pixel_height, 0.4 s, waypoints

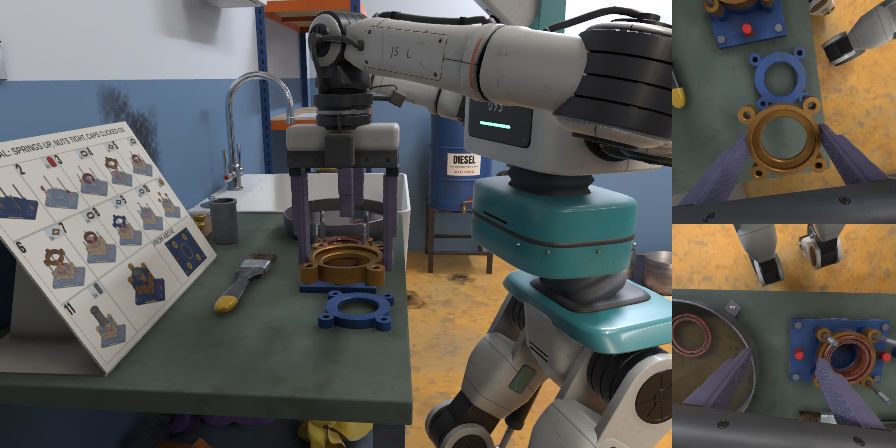R 25 230 957, 0 100 0, -23 0 -97, 88. L 7 218 615, 0 100 -1, 99 0 -14, 94. Base. Camera 331, -1 27 96, 100 2 0

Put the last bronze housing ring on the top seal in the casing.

R364201068501524500500 L342207140501498500490 B500500500
